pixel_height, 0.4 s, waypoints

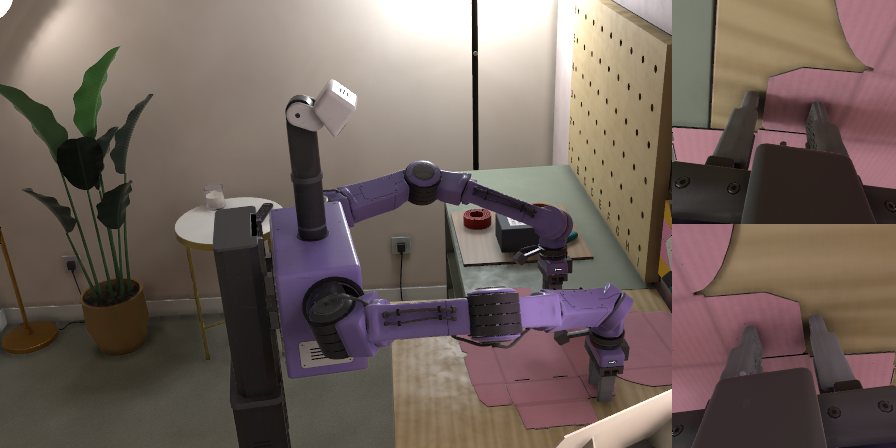R 470 1049 1345, -1 100 8, 3 8 -100, 45. L 459 1049 1703, 0 100 -8, 3 -8 -100, 45. Base. Camera 1063, -4 42 91, 100 8 0

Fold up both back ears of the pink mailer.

R597383016500500500499 L552301016500500500499 B500500500
